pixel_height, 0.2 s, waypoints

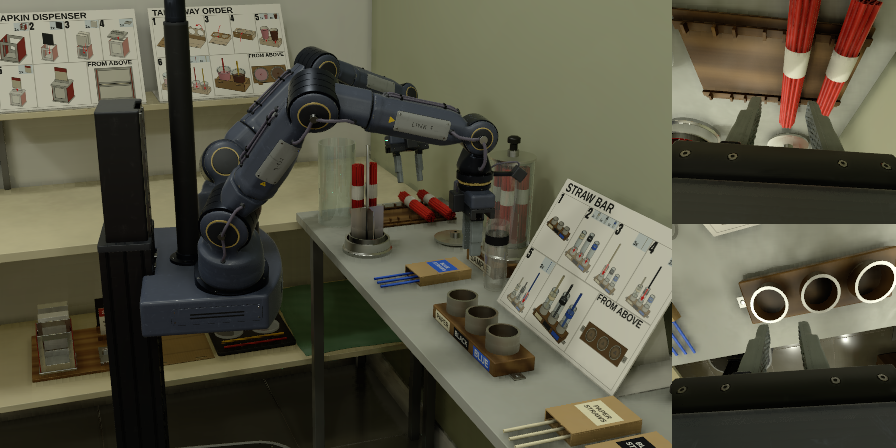R 262 619 1627, 1 100 0, 19 0 -98, 30. L 201 695 2354, 10 94 -32, 95 0 31, 46. Base. Camera 799, 0 33 94, 100 0 0

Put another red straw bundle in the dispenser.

R470245180 L412180091499499500500 B500500500
